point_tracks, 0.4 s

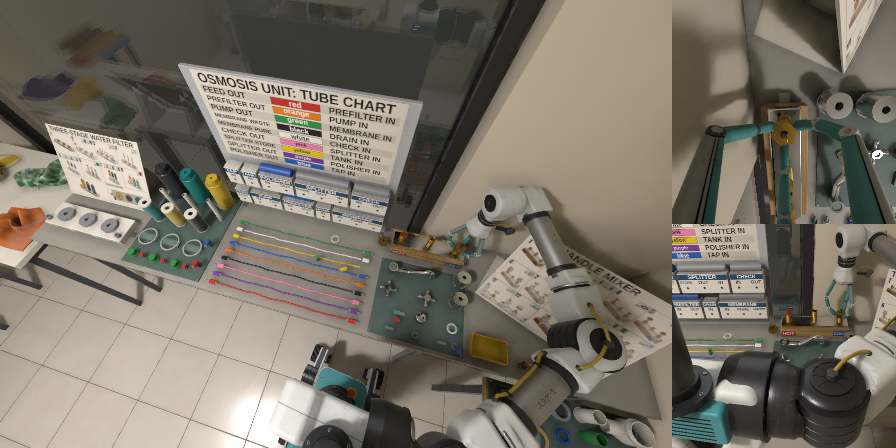R 449 83 977, 1 49 87, -74 59 -32, 32, tips 0 -21 199, 20 11 199, -19 12 199. Base. Camera 970, -1 -51 -86
0: (474.1, 230.5, 0.873)
1: (463.8, 241.6, 0.986)
2: (455.3, 250.4, 0.969)
3: (0.000, -0.021, 0.199)
4: (0.020, 0.011, 0.199)
5: (-0.019, 0.012, 0.199)
base: (0.000, 0.000, 0.000)

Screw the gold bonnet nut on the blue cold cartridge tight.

0: (474.1, 230.6, 0.872)
1: (464.8, 247.5, 0.974)
2: (454.3, 244.6, 0.980)
3: (0.000, -0.012, 0.197)
4: (0.009, 0.005, 0.196)
5: (-0.008, 0.005, 0.196)
